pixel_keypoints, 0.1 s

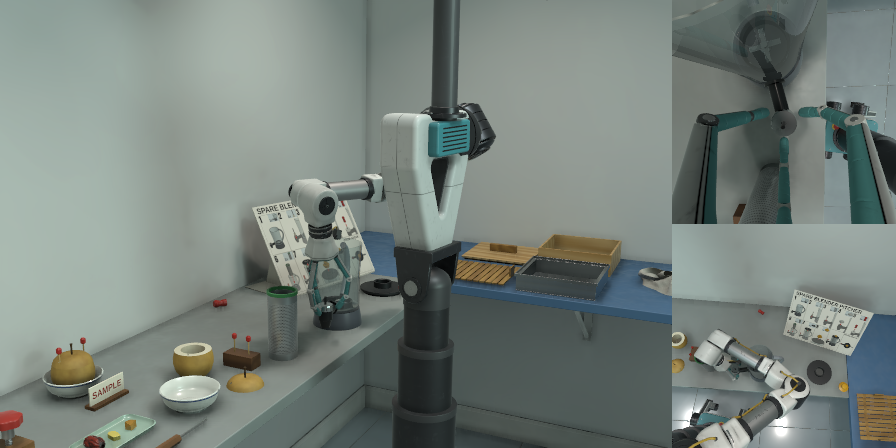R -28 211 2006, 5 91 40, 51 32 -80, 51, tips 0 -32 199, 28 16 200, -28 16 200. Base. Camera 716, 0 -98 -21

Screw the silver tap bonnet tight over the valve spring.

R486557500476617493501622508t500499500i500500500m500500500 B500500500
